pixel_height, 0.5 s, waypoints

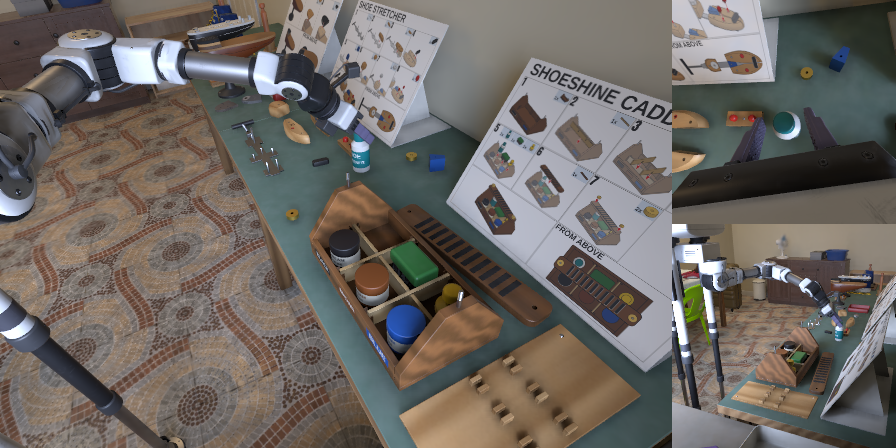R 15 419 786, 51 77 40, 62 0 -79, 54. Base. Camera 514, -6 66 75, 100 9 0

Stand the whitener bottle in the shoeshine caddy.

R358132095500500500446 B500500500
